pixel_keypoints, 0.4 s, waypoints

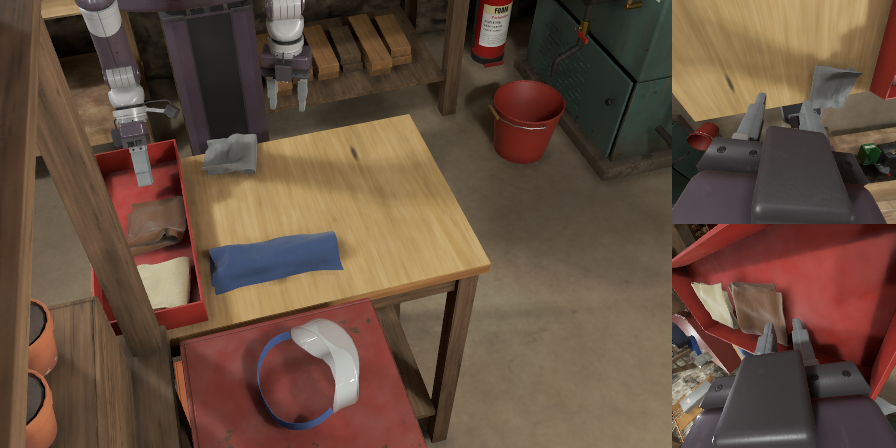R -408 -96 1486, 16 96 21, -18 -18 97, 25. L -100 -254 1453, -2 72 69, -99 -8 6, 50. Base. Camera 1874, -3 -68 -74

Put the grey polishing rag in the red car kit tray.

R293328487 L450241500 B500500500
